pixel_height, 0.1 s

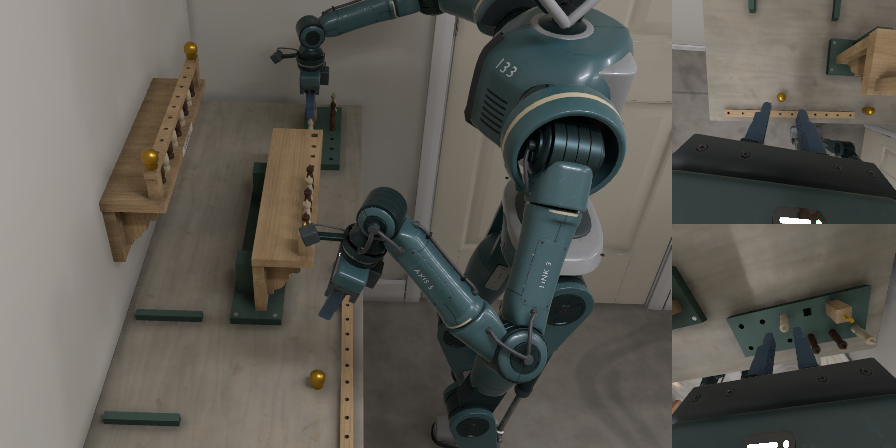R -46 988 1622, 0 100 0, 2 0 100, 26. L 6 870 841, -35 94 6, 20 1 98, 36. Base. Camera 1094, 1 64 77, 100 -2 0

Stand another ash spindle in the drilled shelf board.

R310109102500500500500 L329301223 B500500500
